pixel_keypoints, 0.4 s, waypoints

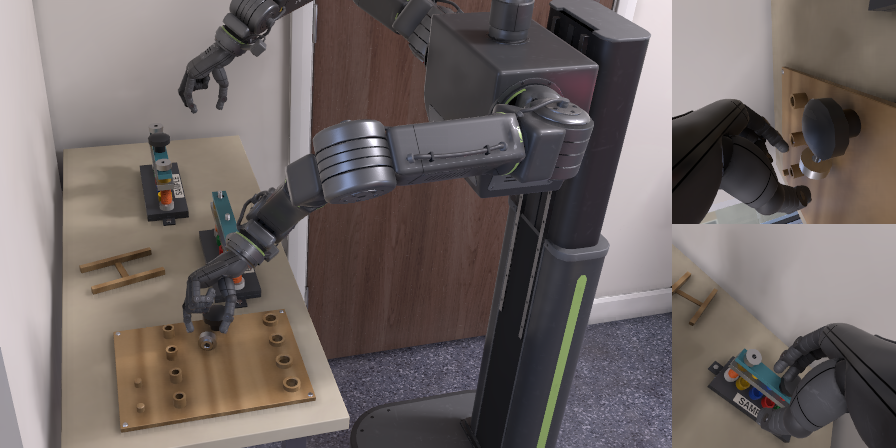R -245 -225 1546, -4 85 53, -96 11 -25, 35, tips 13 15 104, 20 63 105, 5 63 105, -8 34 55, -18 33 50. L -200 157 1264, -3 97 -22, 100 4 3, 24, tips 12 -14 104, 12 -65 106, 5 -37 62, -8 -33 55, -18 -33 50. Base. Camera 856, 4 -85 -53

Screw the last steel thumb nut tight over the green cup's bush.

R367231500383320500357323501t500500500i500500500m500500500r500500500l500500499 L377555509382668509362667510t500493500i500511500m500500500r500500500l500500500 B500500500
